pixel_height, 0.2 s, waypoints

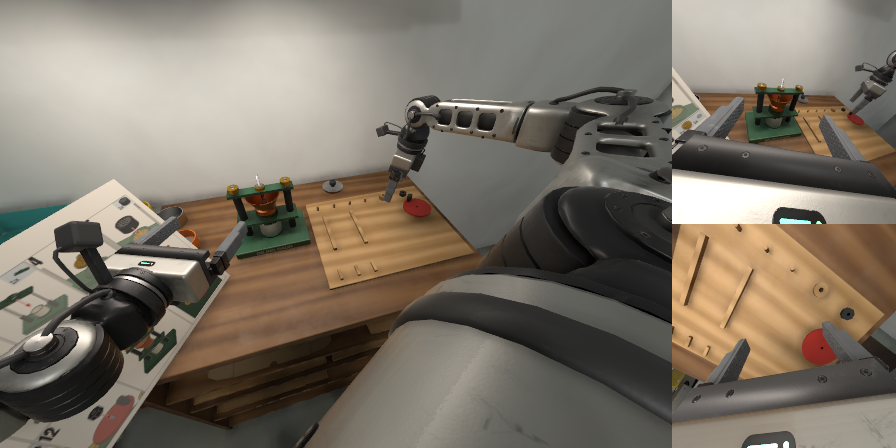R 166 381 548, -12 99 6, 46 0 89, 102. L -208 260 260, 10 17 98, 99 0 -10, 106. Base. Head -44 44. Camera 501, 0 69 72, 100 0 0

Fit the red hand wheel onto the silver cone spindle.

R407190100501499501500 L205227241 B500500500
